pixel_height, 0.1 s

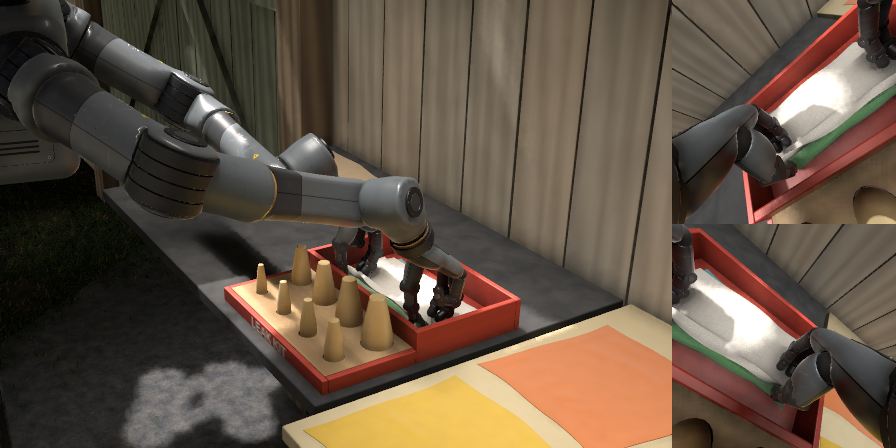R 140 684 1225, -12 99 -7, 86 13 50, 23, tips 17 27 124, 25 66 125, 6 67 125, -13 40 67. L 32 688 1390, -12 99 -4, -85 -12 -51, 23, tips 17 -27 124, 25 -67 125, 6 -66 125, -13 -40 67. Base. Camera 722, 0 40 92, 100 0 0

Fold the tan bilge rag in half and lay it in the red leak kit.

R423311040500500500501t500500500i500501500m500500500r500500500 L352265037500500500501t500501500i500501500m500500500r500500500 B500500500
